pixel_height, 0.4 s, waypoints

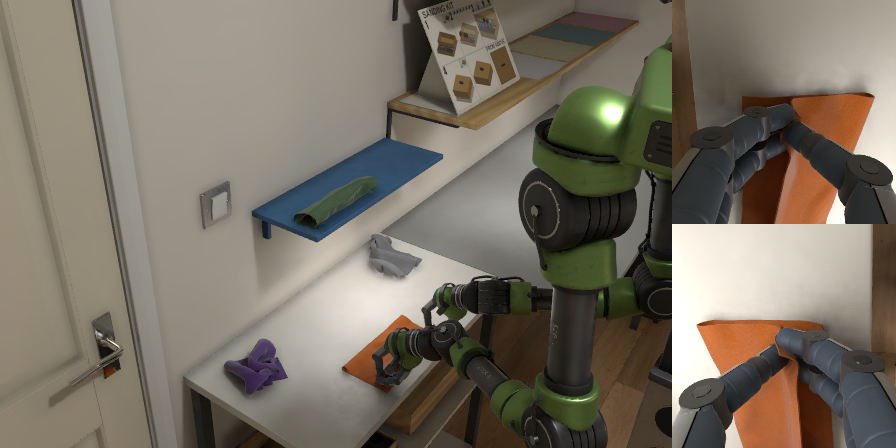R 253 1064 1328, -31 91 28, 68 42 -61, 0, tips 0 -4 145, 12 4 147, -12 7 147. L 123 1064 1154, -34 91 24, -74 -42 53, 0, tips 0 7 146, 12 -1 147, -12 -3 148. Camera 1093, 1 50 87, 100 -1 0

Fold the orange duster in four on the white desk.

R431329025500500500500t500512494i500491496m500489495 L384377026500500500501t500487494i500509496m500511494
